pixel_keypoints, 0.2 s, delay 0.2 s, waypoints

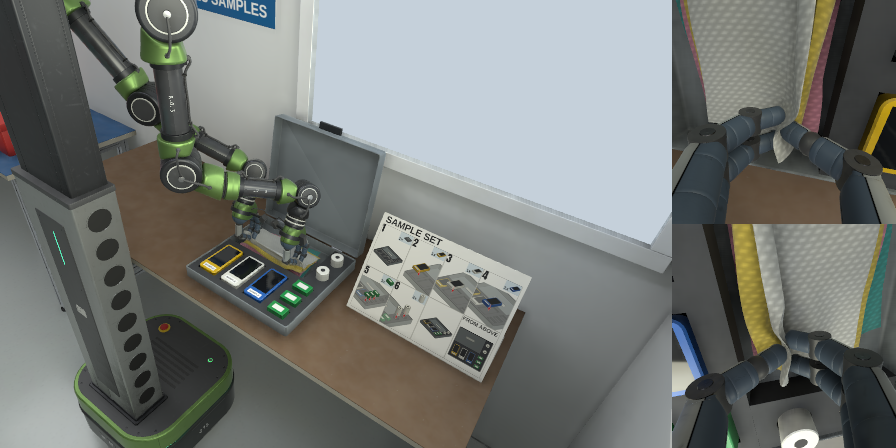R -126 114 1409, 0 71 70, 56 -58 59, 0, tips 0 -6 142, 12 9 145, -12 9 144. L -286 39 1486, 0 71 70, -56 58 -59, 0, tips 0 6 141, 12 -8 145, -12 -8 144. Base. Camera 982, 9 -80 -59

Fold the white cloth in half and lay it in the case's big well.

R456514499456558498462548503t500488504i500508502m500507502 L407476500410521498416512502t500512504i500491502m500491502 B500500500
